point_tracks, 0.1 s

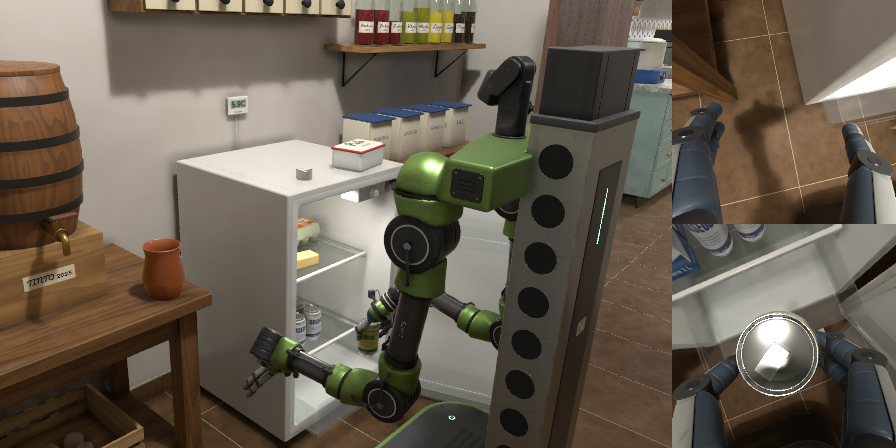R 109 351 1927, -26 71 65, 86 -14 50, 56, tips 0 -40 145, 12 33 147, -12 32 146. L -176 440 1684, -31 67 68, 84 -15 52, 126, tips 0 75 145, 12 -74 147, -12 -74 147. Camera 1325, 4 -94 -33
0: (380.8, 309.6, 1.849)
1: (359.3, 335.7, 1.909)
2: (378.9, 330.2, 1.946)
3: (0.000, -0.040, 0.145)
4: (0.012, 0.033, 0.147)
5: (-0.012, 0.032, 0.146)
10: (282.5, 358.5, 1.603)
11: (294.9, 373.3, 1.722)
12: (248.1, 388.2, 1.646)
13: (0.000, 0.075, 0.145)
14: (0.012, -0.074, 0.147)
15: (-0.012, -0.074, 0.147)

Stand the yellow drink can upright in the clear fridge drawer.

0: (380.7, 313.5, 1.853)
1: (361.2, 338.8, 1.916)
2: (377.0, 334.3, 1.947)
3: (0.000, -0.005, 0.134)
4: (0.012, 0.004, 0.138)
5: (-0.012, 0.003, 0.137)
10: (282.8, 363.2, 1.607)
11: (295.0, 377.6, 1.727)
12: (248.3, 392.7, 1.651)
